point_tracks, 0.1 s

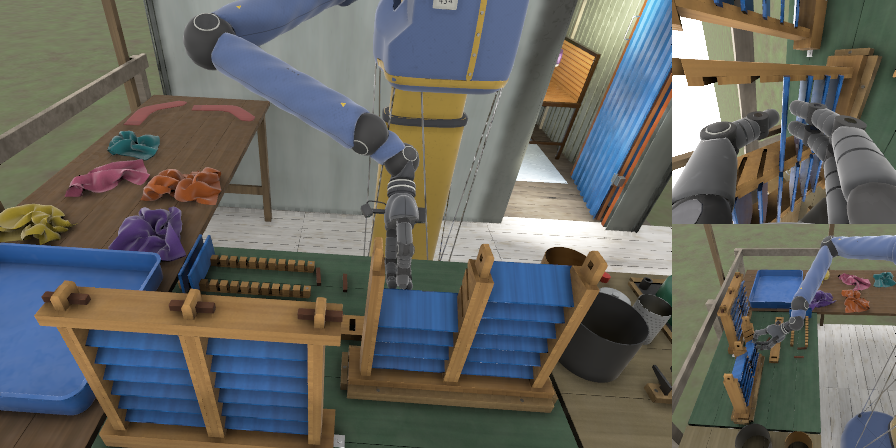R 130 110 810, -5 95 -32, 1 32 95, 12, tips 0 -18 176, 15 17 178, -15 17 178. Base. Camera 1613, 4 -80 -59
0: (400.3, 221.3, 0.847)
1: (401.3, 276.8, 0.794)
2: (399.1, 279.9, 0.825)
3: (0.000, -0.018, 0.176)
4: (0.015, 0.017, 0.178)
5: (-0.015, 0.017, 0.178)
base: (0.000, 0.000, 0.000)

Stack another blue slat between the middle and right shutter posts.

0: (394.0, 206.8, 0.865)
1: (391.5, 260.4, 0.814)
2: (390.5, 263.8, 0.846)
3: (0.000, -0.019, 0.177)
5: (-0.015, 0.016, 0.178)
